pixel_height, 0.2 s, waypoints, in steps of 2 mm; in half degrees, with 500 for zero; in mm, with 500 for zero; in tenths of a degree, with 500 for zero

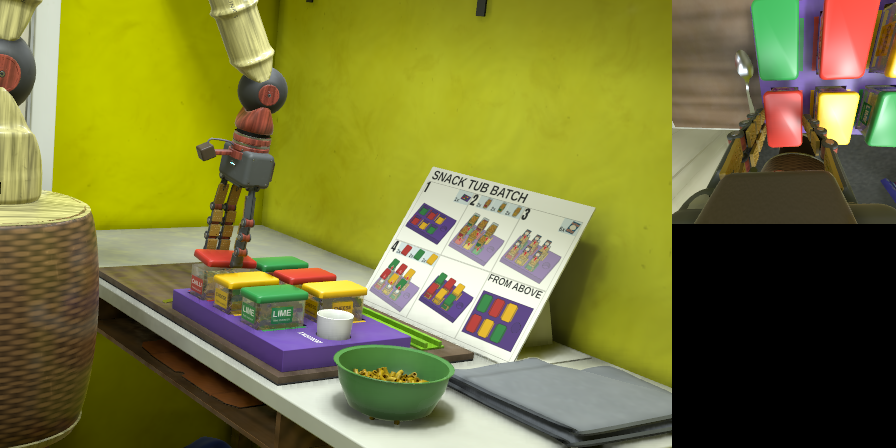R -147 405 1865, -14 99 6, 56 12 -82, 59. Base. Camera 1314, 2 18 98, 100 -9 0

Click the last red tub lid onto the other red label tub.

R225252451500500500487
